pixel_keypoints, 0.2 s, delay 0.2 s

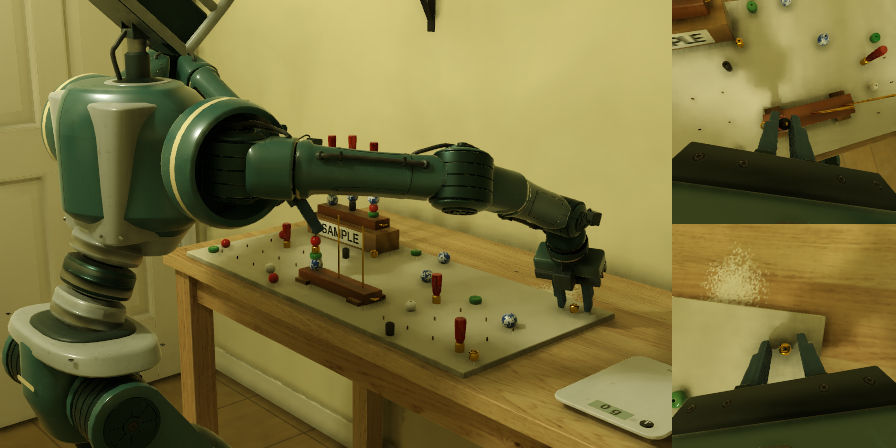R 422 137 1607, 26 72 64, 86 12 -49, 36. L -40 2 1756, 49 80 34, 23 26 -94, 15. Base. Camera 590, -1 -96 -26

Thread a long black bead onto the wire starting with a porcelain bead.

R730544500 L447428501480507502477501499 B500500500
